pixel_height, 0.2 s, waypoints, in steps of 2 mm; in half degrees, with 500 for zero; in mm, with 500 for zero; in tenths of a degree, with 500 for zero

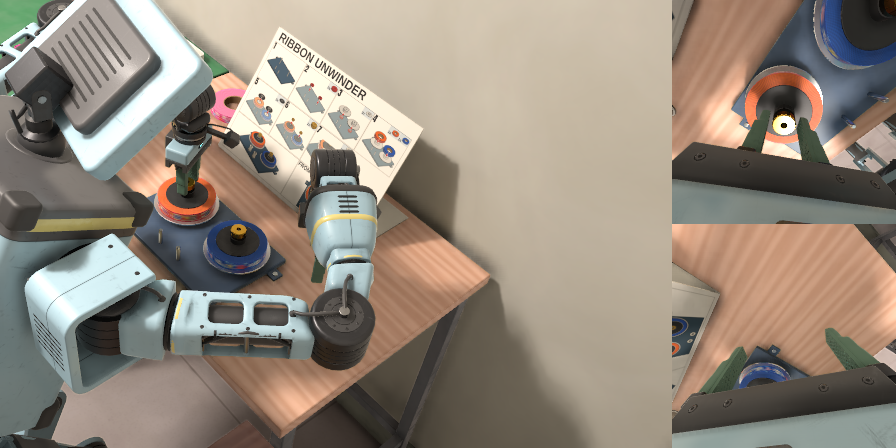R 132 1087 1050, 0 100 0, 5 0 -100, 110. L -133 1120 1244, 0 100 0, -34 0 -94, 39. Base. Camera 2054, 11 69 72, 99 -15 0

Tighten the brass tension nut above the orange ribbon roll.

R315252484 L187181467500456500500 B500500500
